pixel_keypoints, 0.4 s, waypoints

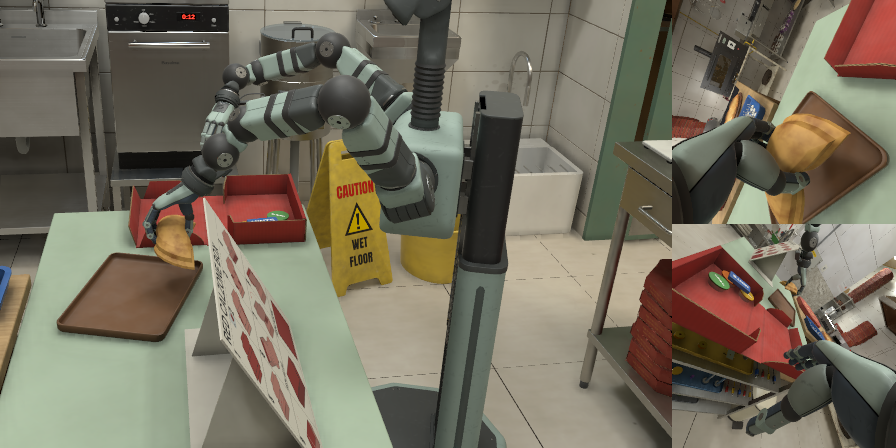R -298 -195 1999, -12 96 25, -27 22 -94, 81, tips 12 -11 103, 18 89 104, 3 89 105, -11 90 102. L -323 25 1526, -5 96 28, 100 5 1, 45, tips 13 -12 104, 18 -71 106, 3 -67 105, -10 -65 103. Base. Camera 1674, 5 -90 -44

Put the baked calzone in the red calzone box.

R387316500t500501500i500500500m500500500r500499500 L359402554373489552345486553t500499500i500500500m500500500r500500500 B500500500
